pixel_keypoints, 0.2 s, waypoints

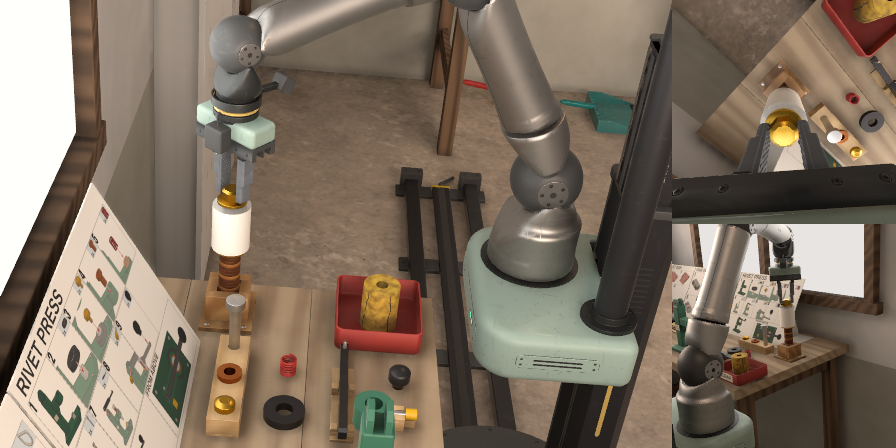R -147 -51 1605, -8 84 54, 76 41 -51, 29. Camera 1064, 8 -84 -54

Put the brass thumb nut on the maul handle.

R399336501392437502401457499
